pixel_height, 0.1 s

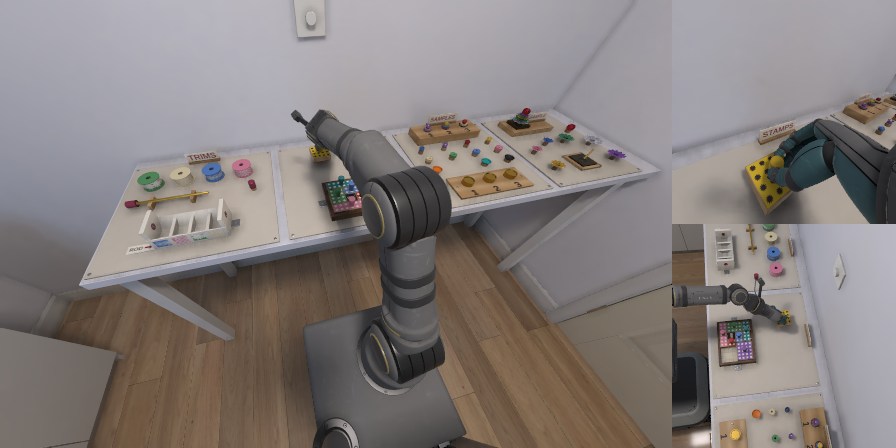R -49 408 634, -44 80 39, 66 0 75, 12, tips 12 28 104, 18 53 105, 3 51 105. Camera 475, 0 79 61, 100 0 0

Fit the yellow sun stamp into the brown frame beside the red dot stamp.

R333147089500501500488t501510497i499494498m500498499
